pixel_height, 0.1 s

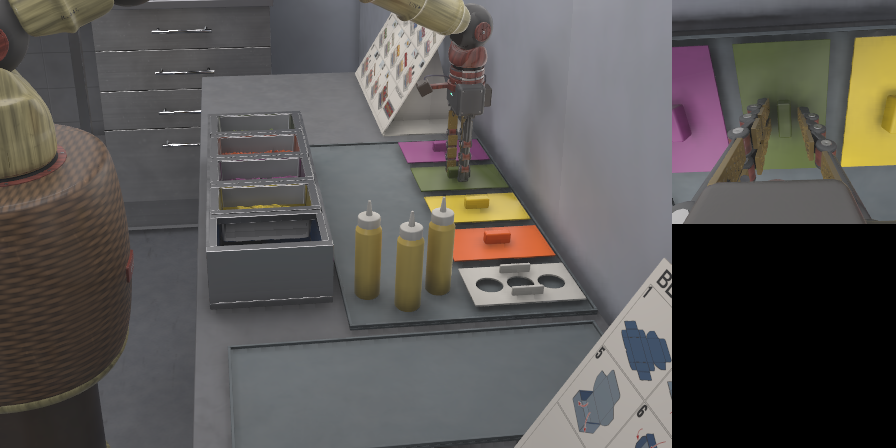R 249 713 1582, 1 100 0, 12 0 -99, 34. Base. Camera 749, 0 47 88, 100 -1 0

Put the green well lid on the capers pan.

R459166036500500500500 B500500500
